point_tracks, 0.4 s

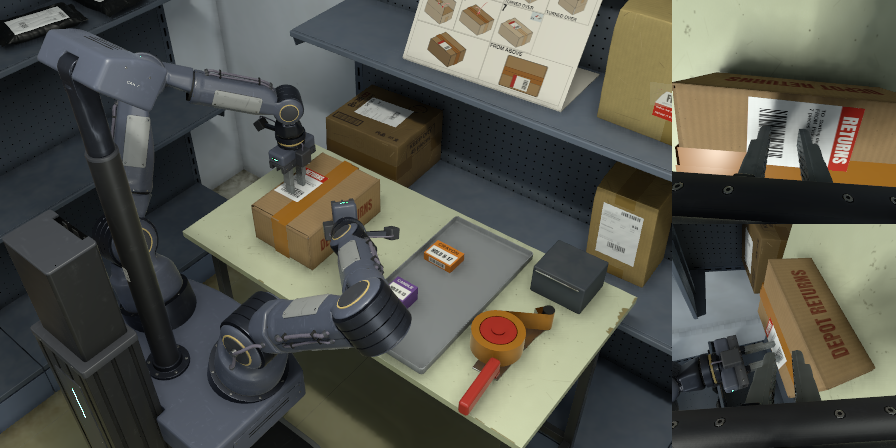R 10 -16 1606, -10 -27 96, 11 95 28, 16. L -96 -95 1791, 5 75 66, 63 -53 56, 27. Base. Camera 1218, -5 -75 -66
0: (346.3, 230.9, 1.491)
1: (338.9, 207.3, 1.601)
2: (340.7, 223.4, 1.611)
10: (290.3, 142.0, 1.712)
11: (301.5, 178.3, 1.804)
12: (288.3, 188.3, 1.777)
base: (0.000, 0.000, 0.000)

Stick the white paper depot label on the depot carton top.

0: (346.5, 230.8, 1.491)
1: (339.1, 207.4, 1.601)
2: (340.9, 223.4, 1.611)
10: (290.9, 139.4, 1.707)
11: (301.8, 176.1, 1.799)
12: (288.6, 186.0, 1.772)
